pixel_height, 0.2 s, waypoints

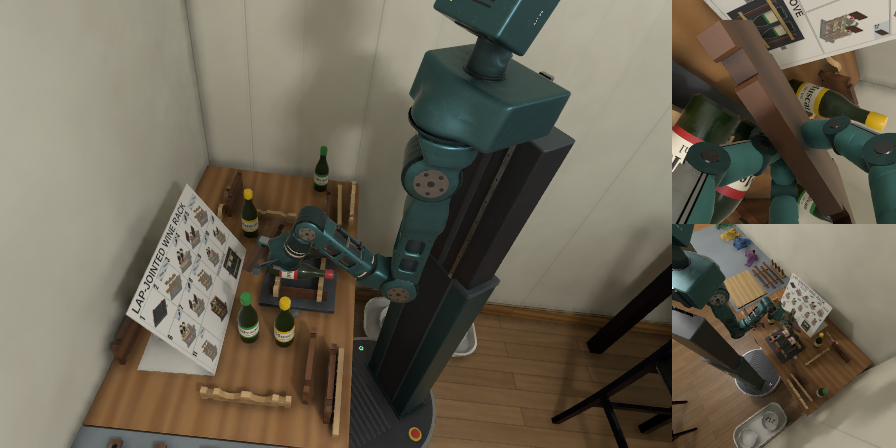R -95 855 737, -44 65 61, -1 -69 73, 5, tips 0 -5 152, 18 11 152, -5 3 151. Base. Camera 1026, 7 71 70, 100 -10 0

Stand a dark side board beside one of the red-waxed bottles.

R274250174483524503535t500532475i460477466m535480462 B501500500
